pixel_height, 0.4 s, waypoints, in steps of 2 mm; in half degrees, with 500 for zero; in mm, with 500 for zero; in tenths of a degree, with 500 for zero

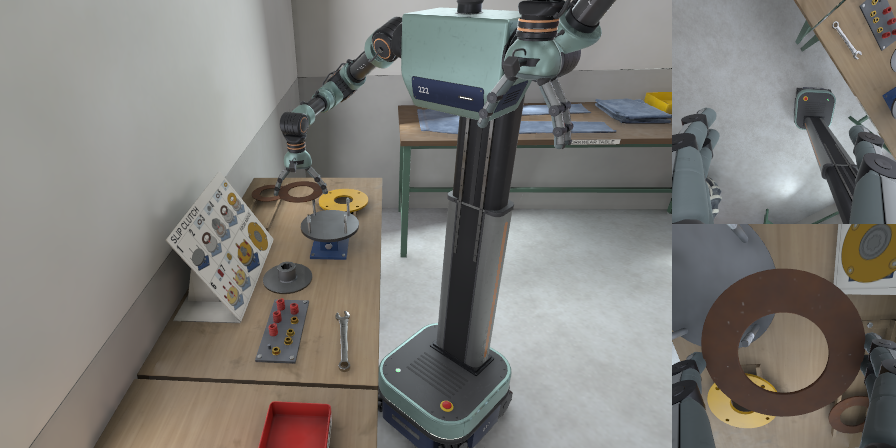R -150 679 1402, 0 100 0, -100 0 10, 126, tips 0 -83 140, 12 81 143, -12 81 142. L 309 272 777, 0 100 0, -67 0 74, 126, tips 0 75 145, 12 -74 147, -12 -74 147. Base. Camera 1699, -2 50 87, 100 4 0

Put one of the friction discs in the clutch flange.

R323198510500500500500t500506503i500496501m500496502 L521128713500500500500 B500500500
